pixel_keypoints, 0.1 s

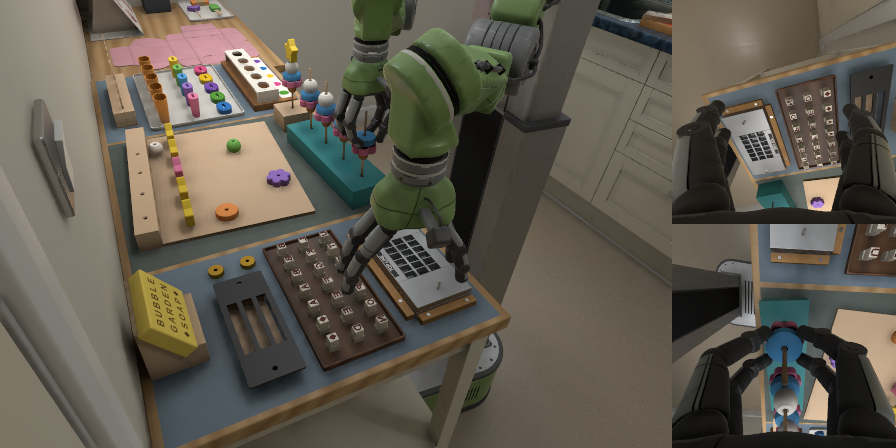R 56 -171 899, -2 77 63, -87 30 -39, 27, tips 19 -21 146, 18 22 146, -18 22 146, -18 -23 147. L 86 59 607, -2 77 64, -99 8 -13, 126, tips 18 74 147, 18 -74 147, -18 -74 147, -18 74 147. Base. Camera 576, 2 -77 -64

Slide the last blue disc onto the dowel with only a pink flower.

R532260486542348490514359484t499491500i500509500m500510500r500491499 L576454500 B500500500
